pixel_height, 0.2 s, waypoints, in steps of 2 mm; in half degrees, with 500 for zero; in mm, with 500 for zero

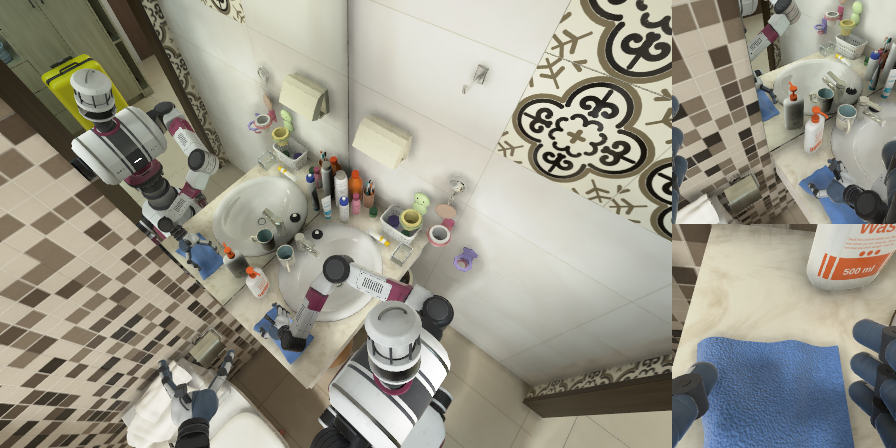R -330 1419 397, -55 64 54, 59 -15 79, 88, tips 0 -54 145, 23 52 147, 0 52 147, -23 52 147. L -365 863 135, -28 40 87, 96 12 25, 126, tips 0 76 145, 23 -74 147, 0 -74 147, -23 -74 147. Camera 2275, -3 86 52, 100 4 0

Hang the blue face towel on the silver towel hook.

R267319425500505494501t500499500i500500500m500500500r500500500 L197363706500500500500
